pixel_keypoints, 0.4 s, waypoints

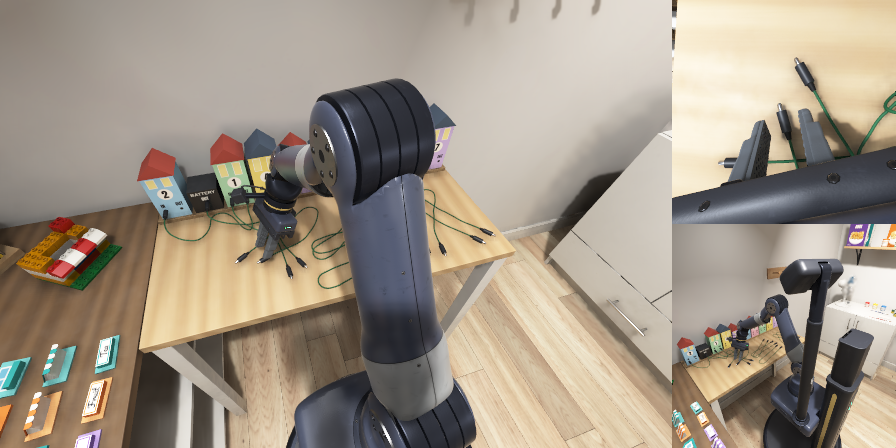R -171 57 700, -36 79 51, -57 -61 54, 31. Base. Head -16 48. Camera 600, 0 -67 -74

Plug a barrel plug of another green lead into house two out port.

R441475503433547503423526503 B500500500
